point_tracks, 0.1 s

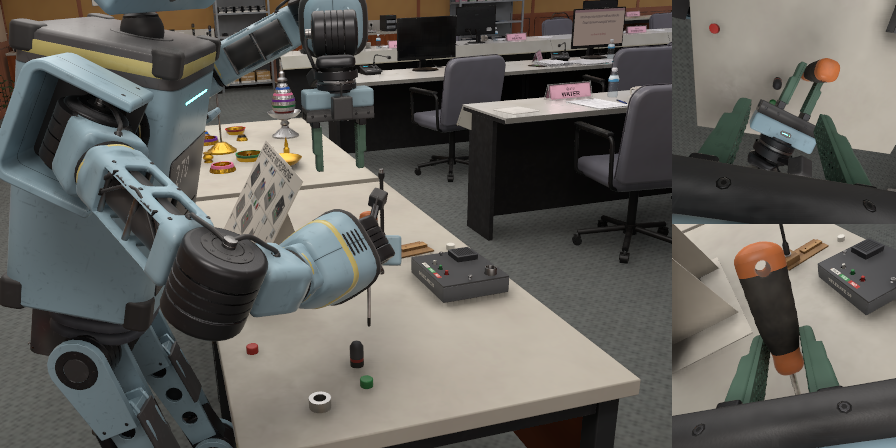R 58 54 1175, 8 10 99, 100 0 -8, 28. L 6 -104 1110, 4 95 32, 98 -11 18, 58. Base. Camera 608, -4 -94 -33
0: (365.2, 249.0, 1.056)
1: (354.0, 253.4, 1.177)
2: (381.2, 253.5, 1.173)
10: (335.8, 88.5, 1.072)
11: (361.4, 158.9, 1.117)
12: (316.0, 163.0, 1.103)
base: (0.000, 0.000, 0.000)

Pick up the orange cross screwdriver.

0: (361.7, 251.6, 1.043)
1: (349.6, 244.4, 1.162)
2: (360.9, 243.8, 1.163)
10: (334.3, 90.1, 1.069)
11: (359.7, 160.3, 1.116)
12: (314.7, 164.9, 1.099)
